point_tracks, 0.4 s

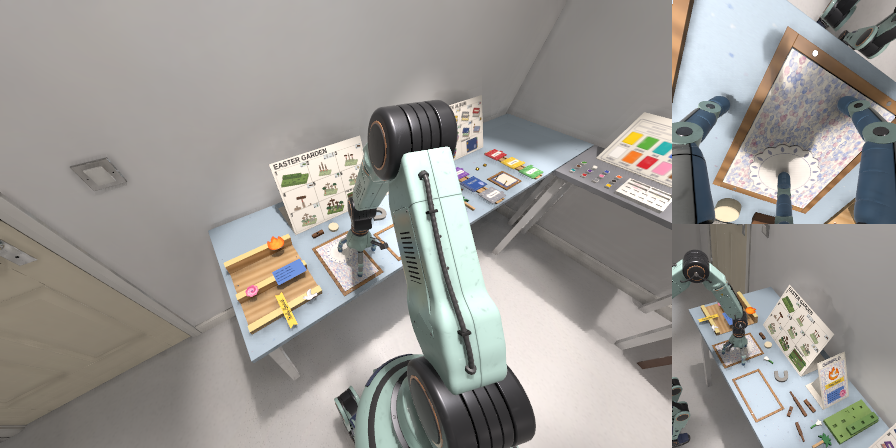R 83 125 852, 3 69 72, -85 40 -35, 132, tips 0 -74 147, 64 37 147, -64 37 146. Base. Camera 734, 0 -67 -74
0: (358.5, 235.1, 0.765)
1: (372.6, 247.1, 0.878)
2: (340.1, 265.0, 0.825)
3: (0.000, -0.074, 0.147)
4: (0.064, 0.037, 0.147)
5: (-0.064, 0.037, 0.146)
base: (0.000, 0.000, 0.000)

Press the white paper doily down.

0: (354.0, 229.7, 0.751)
1: (367.7, 245.1, 0.856)
2: (339.0, 259.7, 0.813)
3: (0.000, -0.062, 0.147)
4: (0.053, 0.031, 0.147)
5: (-0.053, 0.031, 0.147)
